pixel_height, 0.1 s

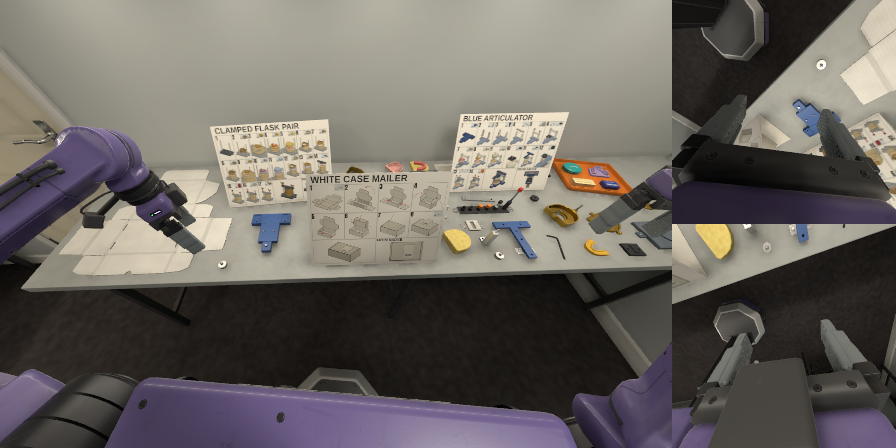R 575 351 268, 0 100 0, 100 0 -7, 94. L -330 415 300, 18 98 -2, -57 12 81, 94. Base. Head 4 52. Camera 675, 0 79 62, 100 0 0

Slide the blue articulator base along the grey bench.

R627226325 L178233254501492517500
